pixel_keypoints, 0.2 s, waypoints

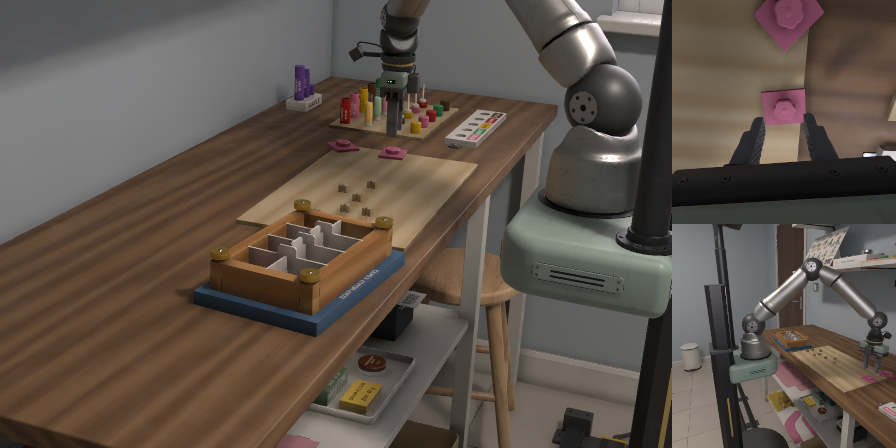R 119 -197 2130, -3 93 35, 24 -34 91, 42. Base. Camera 639, 4 -93 -36

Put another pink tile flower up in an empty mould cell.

R559286505554379505560366504
